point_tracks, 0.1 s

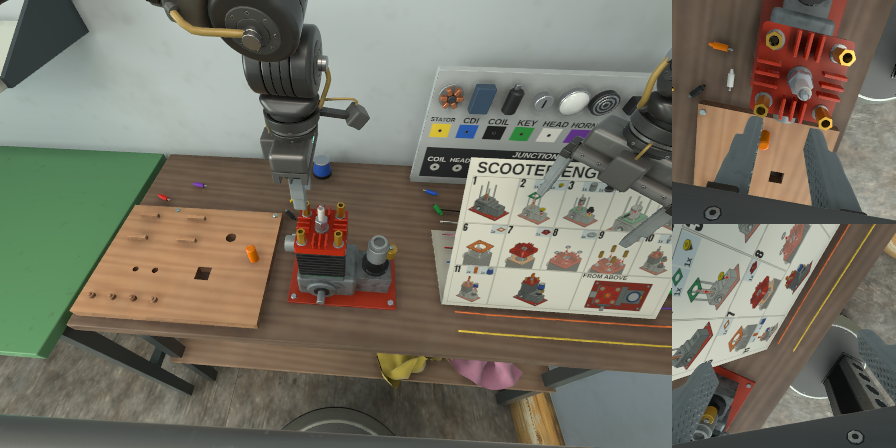R 358 -19 445, 0 61 79, 62 62 -48, 110. L -55 -51 504, 1 61 79, -9 79 -61, 34. Base. Camera 607, 0 -61 -79
0: (652.5, 141.0, 0.350)
1: (542.3, 184.2, 0.476)
2: (633.9, 239.1, 0.414)
10: (293.0, 128.5, 0.409)
11: (298.8, 204.0, 0.487)
12: (303.8, 179.9, 0.520)
base: (0.000, 0.000, 0.000)

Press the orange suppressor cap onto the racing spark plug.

0: (652.6, 141.3, 0.350)
1: (542.4, 184.3, 0.476)
2: (633.9, 239.2, 0.414)
10: (261.3, 141.3, 0.434)
11: (272.8, 211.2, 0.512)
12: (275.7, 187.7, 0.545)
